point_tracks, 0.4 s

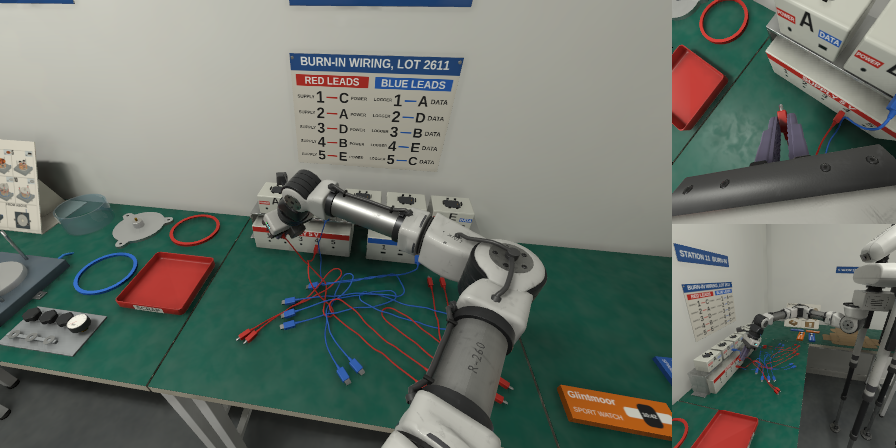R -141 22 770, -34 38 86, 78 -39 49, 11. Base. Head 7 39. Camera 657, 0 -78 -63
0: (290.5, 212.2, 0.667)
1: (275.2, 234.0, 0.762)
2: (285.5, 229.1, 0.777)
base: (0.000, 0.000, 0.000)
head: (0.126, 0.675)

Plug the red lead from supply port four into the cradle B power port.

0: (289.3, 204.9, 0.663)
1: (289.8, 222.2, 0.776)
2: (297.6, 221.9, 0.778)
